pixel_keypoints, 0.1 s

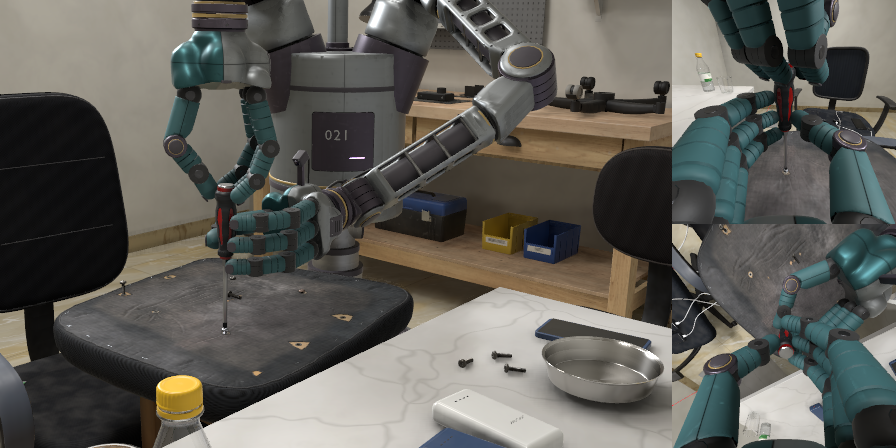R -177 -64 1266, -2 97 24, 97 -4 25, 19, tips 0 -21 231, 37 8 232, 0 26 234, -37 20 234. L -165 27 1284, -60 20 -78, -80 -16 58, 18, tips 0 26 232, 37 -27 234, 0 -21 235, -37 -15 234. Camera 461, 1 -97 -25

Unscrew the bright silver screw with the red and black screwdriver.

R381326497377442496390440500t500507497i500500501m500493498r500494498 L444502500389522497399526504t500496499i500503499m500504498r500502500
